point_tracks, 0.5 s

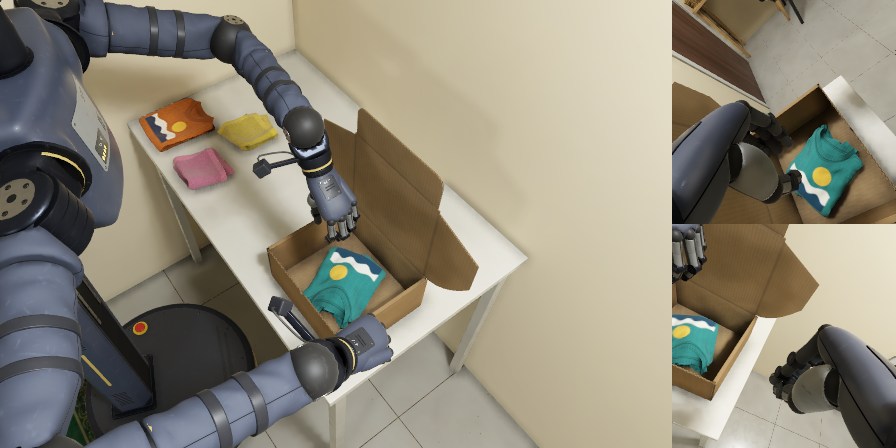R 33 201 904, -5 40 92, 81 -52 27, 0, tips 13 41 124, 22 48 125, 4 51 125, -13 51 121, -28 53 109. L -23 7 1082, -8 49 87, -58 -73 36, 28, tips 15 -25 124, 21 -68 125, 4 -68 125, -13 -69 122, -27 -71 109. Base. Camera 1933, 0 -59 -81
0: (361.4, 327.2, 0.794)
1: (349.8, 346.3, 0.901)
2: (359.4, 339.3, 0.906)
3: (0.013, 0.041, 0.124)
4: (0.022, 0.048, 0.125)
5: (0.004, 0.051, 0.125)
6: (-0.013, 0.051, 0.121)
7: (-0.028, 0.053, 0.109)
10: (327.4, 194.8, 0.977)
11: (316.7, 217.9, 1.090)
12: (330.5, 235.5, 1.073)
13: (0.015, -0.025, 0.124)
14: (0.021, -0.068, 0.125)
15: (0.004, -0.068, 0.125)
16: (-0.013, -0.069, 0.122)
17: (-0.027, -0.071, 0.109)
base: (0.000, 0.000, 0.000)

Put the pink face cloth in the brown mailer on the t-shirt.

0: (361.3, 327.1, 0.793)
1: (349.7, 346.2, 0.901)
2: (359.2, 339.3, 0.906)
3: (0.014, 0.045, 0.123)
4: (0.022, 0.051, 0.125)
5: (0.004, 0.050, 0.125)
6: (-0.013, 0.050, 0.121)
10: (318.5, 187.2, 0.992)
11: (303.4, 204.1, 1.112)
12: (328.0, 236.0, 1.079)
13: (0.015, -0.004, 0.124)
14: (0.021, -0.090, 0.125)
15: (0.004, -0.090, 0.125)
16: (-0.012, -0.087, 0.122)
17: (-0.027, -0.090, 0.109)
